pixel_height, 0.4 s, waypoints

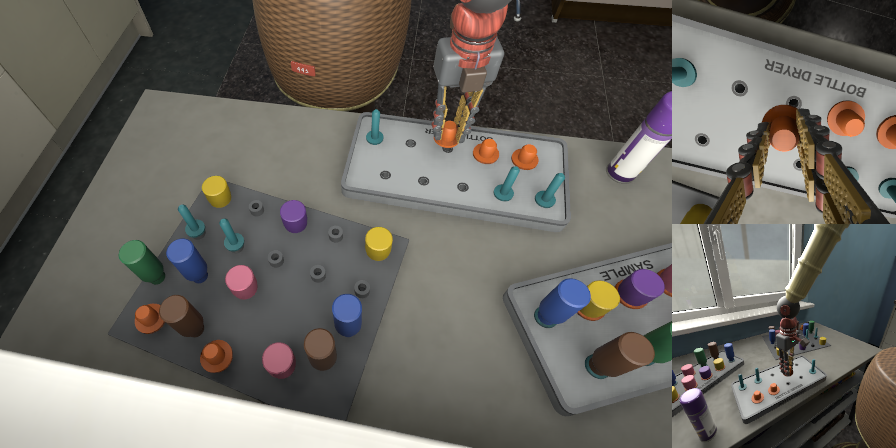R 184 612 561, 0 100 -1, 100 1 10, 27. Base. Camera 711, -4 86 51, 100 4 0

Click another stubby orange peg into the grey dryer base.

R452131074501502499494 B500500500
